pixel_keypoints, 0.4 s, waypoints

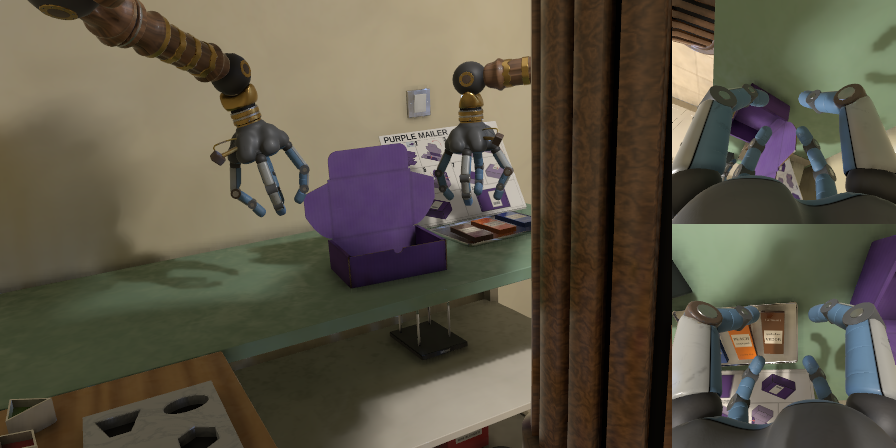R 348 -78 1427, 9 97 24, -90 -2 43, 98, tips 0 -59 179, 59 0 179, 0 59 179, -59 0 179. L -123 -47 1214, 32 90 30, -94 34 -2, 65, tips 0 42 179, 42 0 179, 0 -42 179, -42 0 178. Base. Camera 1299, -9 -96 -25

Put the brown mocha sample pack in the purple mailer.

R631401550656469549609468551t500500500i500500500m500500500r500500500 L423389501423477501463456501t500499501i500500500m500500500r500500500 B500500500
